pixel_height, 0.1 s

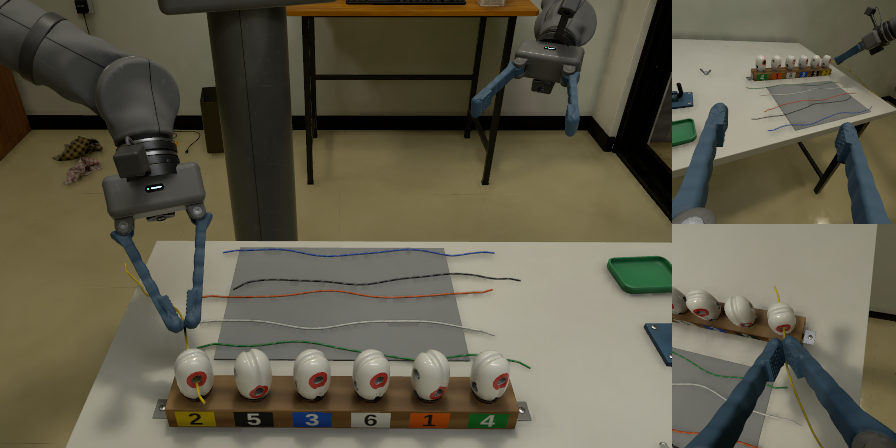R -164 434 446, 23 75 -61, -94 0 -35, 0. L 276 359 795, -46 27 -84, -88 0 48, 124. Camera 520, 0 57 82, 100 0 0

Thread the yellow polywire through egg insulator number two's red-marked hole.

R183331081497497498500 L522113161
